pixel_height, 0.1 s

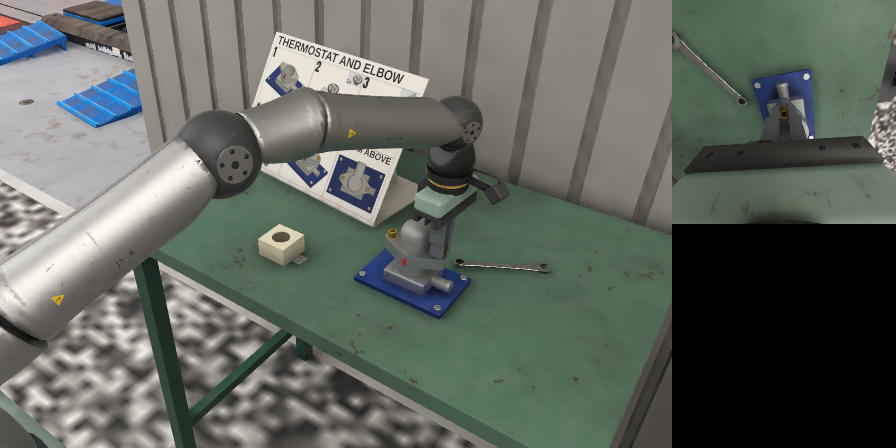R 170 609 810, 0 100 0, -66 0 -75, 12. Base. Camera 704, 0 57 82, 100 0 0

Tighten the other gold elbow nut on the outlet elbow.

R439247095500554500494 B500500500
